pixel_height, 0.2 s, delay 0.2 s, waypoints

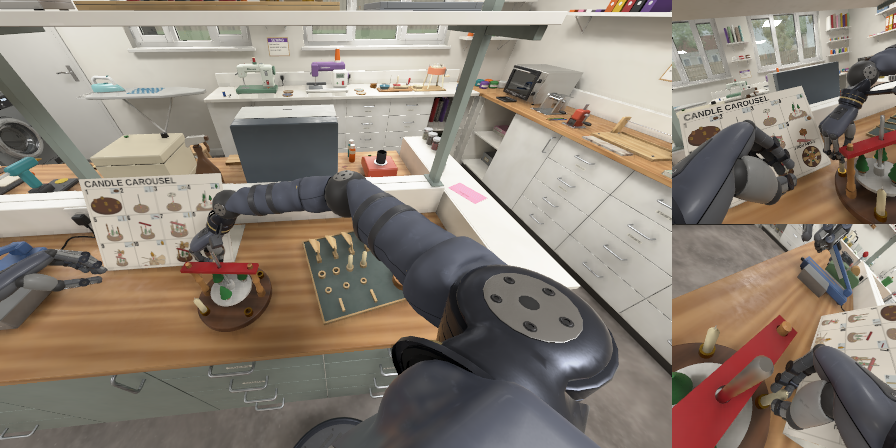R -361 550 418, 4 100 0, -99 4 -15, 5, tips 15 36 125, 25 55 126, 6 57 125, -10 43 56, -22 42 51. L -534 426 292, 53 78 34, 0 40 -92, 5, tips 15 -37 125, 21 -57 126, 4 -57 126, -12 -57 122, -28 -60 109. Base. Head -41 43. Camera 638, 0 68 73, 100 0 0

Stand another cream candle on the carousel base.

R215263084499500499495t502511497i498493498m500497499r500500500l500500500 L095274212500500500499t500501501i500500500m500500500r500500500l500501500 B500500499 E500500
